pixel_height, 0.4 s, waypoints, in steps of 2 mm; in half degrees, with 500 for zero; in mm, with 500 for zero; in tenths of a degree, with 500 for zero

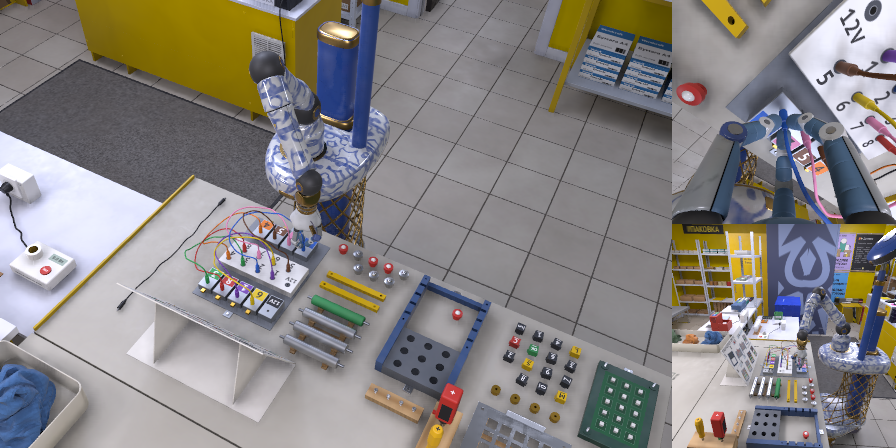R -38 1474 1321, -6 100 1, -99 -6 15, 7, tips 0 -12 147, 10 6 147, -10 6 146. Base. Camera 2382, 3 72 69, 100 -4 0

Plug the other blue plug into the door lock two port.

R303241453500500500493t500506497i494496497m506497497 B500500500
